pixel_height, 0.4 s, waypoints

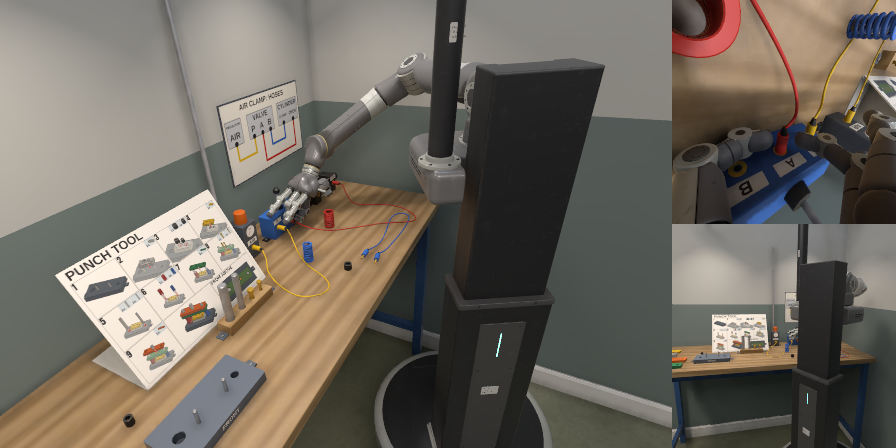R -194 655 1174, -40 79 -47, -27 -59 -76, 26, tips 0 -26 158, 30 108 169, 0 23 160, -30 113 167. Base. Camera 693, -3 50 87, 100 6 0

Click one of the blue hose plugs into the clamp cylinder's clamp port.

R293219044500500500501t500499500i500516488m500501500r500511491
